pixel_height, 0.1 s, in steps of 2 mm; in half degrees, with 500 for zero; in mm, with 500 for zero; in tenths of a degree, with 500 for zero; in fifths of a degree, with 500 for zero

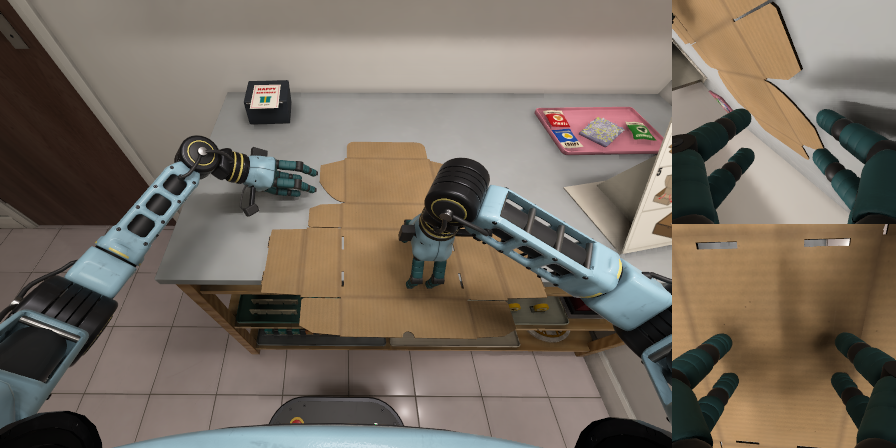R 159 509 274, 1 100 9, -2 9 -100, 79, tips 19 -48 131, 19 48 131, -19 49 131, -19 -48 131. L -74 487 456, 80 55 24, -59 68 43, 50, tips 19 33 131, 19 -33 131, -19 -33 131, -19 33 131. Base. Head 1 55. Camera 1342, 0 82 58, 100 0 0

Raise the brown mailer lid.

R413262410499500501501t500500500i500501500m500500500r500500500 L304182422485471467500t500500500i500500500m500500500r500500500
